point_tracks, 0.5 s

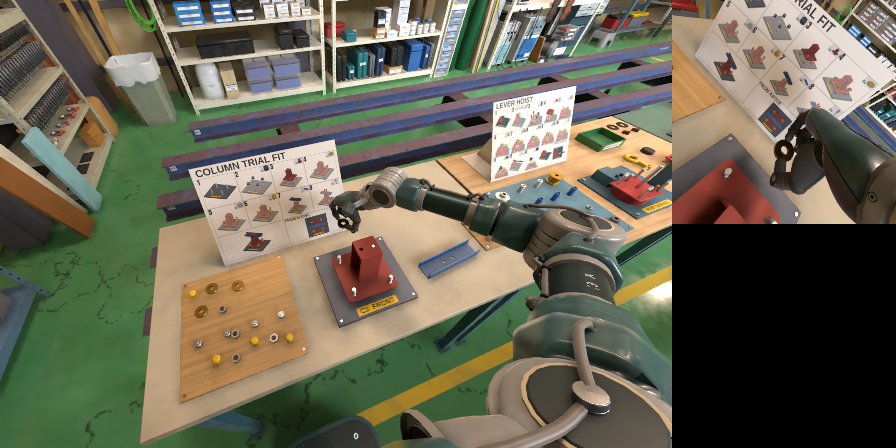R 20 2 754, -9 70 70, -65 -58 49, 17, tips 17 24 107, 17 68 108, 6 44 67, -10 42 60, -21 40 54. Base. Head -20 49. Camera 1556, 0 -65 -76
0: (347.1, 191.2, 0.670)
1: (346.2, 227.4, 0.745)
2: (337.8, 220.1, 0.763)
3: (0.017, 0.024, 0.107)
4: (0.017, 0.068, 0.108)
5: (0.006, 0.044, 0.067)
6: (-0.010, 0.042, 0.060)
7: (-0.021, 0.040, 0.054)
base: (0.000, 0.000, 0.000)
head: (-0.349, 0.859)

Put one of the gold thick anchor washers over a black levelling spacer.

0: (382.0, 205.3, 0.667)
1: (377.1, 240.3, 0.742)
2: (368.6, 233.2, 0.759)
3: (0.017, 0.025, 0.106)
4: (0.018, 0.065, 0.106)
5: (0.006, 0.044, 0.066)
